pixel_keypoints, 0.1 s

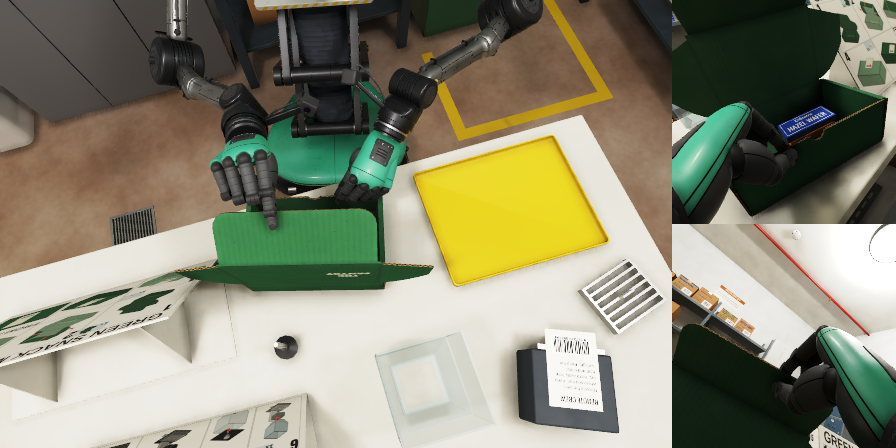R -84 -5 532, 24 97 -8, -1 -8 -100, 0, tips 14 38 123, 17 51 125, 6 45 62, -10 43 56, -22 42 51. L 11 -53 760, -43 51 74, 19 -76 63, 0, tips 21 -47 121, 16 -56 126, 6 -45 63, -10 -43 56, -22 -42 51. Base. Camera 1635, -8 -33 -94

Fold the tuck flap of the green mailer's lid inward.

R418372546439498533436495534t505531484i506470483m500500500r500500500l500500500 L536401515506455515504467515t499475486i507536480m500501500r500501500l501501501 B500500500
